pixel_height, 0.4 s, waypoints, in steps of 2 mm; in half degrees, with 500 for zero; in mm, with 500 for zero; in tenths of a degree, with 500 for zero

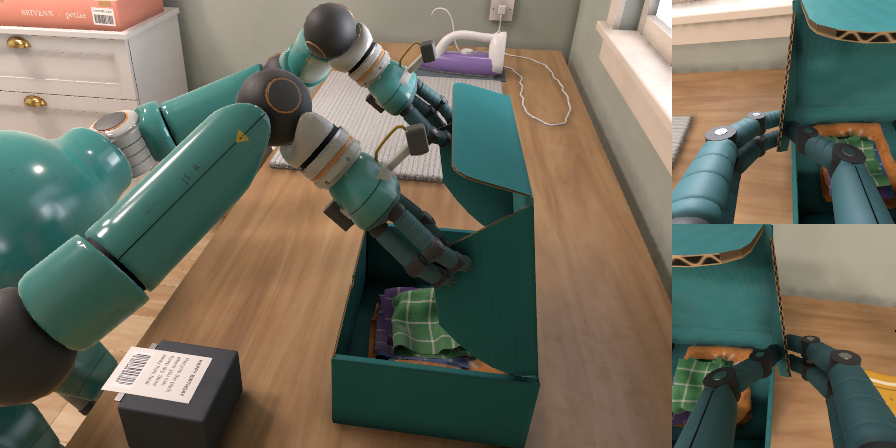R 115 349 487, 74 64 -18, -12 -14 -98, 0, tips 0 -9 145, 12 6 145, -12 6 145. L 169 349 808, 76 65 -6, -20 13 -97, 0, tips 0 8 144, 12 -7 145, -12 -7 145. Base. Camera 1382, 0 53 85, 100 0 0

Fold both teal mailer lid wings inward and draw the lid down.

R448256517510507500500t500513494i500492497m500490495 L449140516490492503500t500489495i500507496m500510495 B500500500
